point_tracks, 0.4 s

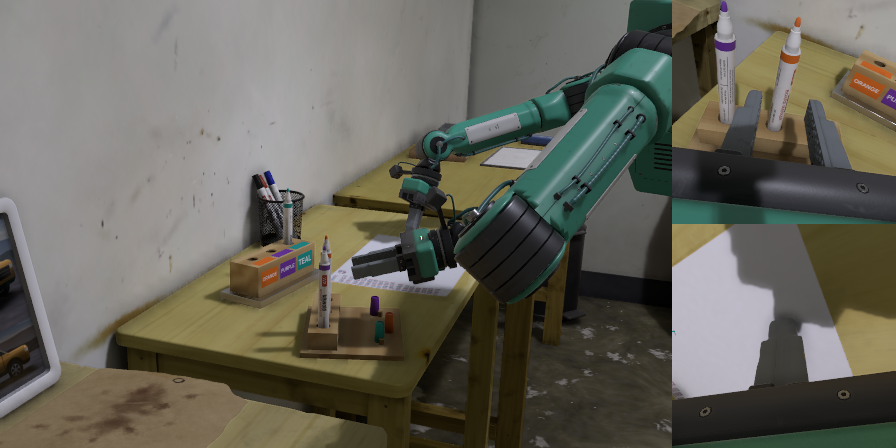R 164 27 1844, -27 96 -8, 52 22 82, 0. L 38 69 1325, -97 22 10, 3 -28 96, 36. Camera 550, 2 -96 -28
0: (422.5, 183.9, 1.854)
1: (406.5, 234.3, 1.836)
2: (410.5, 236.2, 1.852)
10: (432.1, 249.2, 1.314)
11: (358.8, 260.1, 1.352)
12: (358.8, 271.7, 1.298)

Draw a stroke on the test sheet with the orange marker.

0: (422.5, 185.2, 1.855)
1: (406.4, 235.5, 1.836)
2: (410.5, 237.4, 1.853)
10: (418.3, 259.3, 1.320)
11: (345.7, 270.0, 1.358)
12: (345.2, 281.8, 1.304)
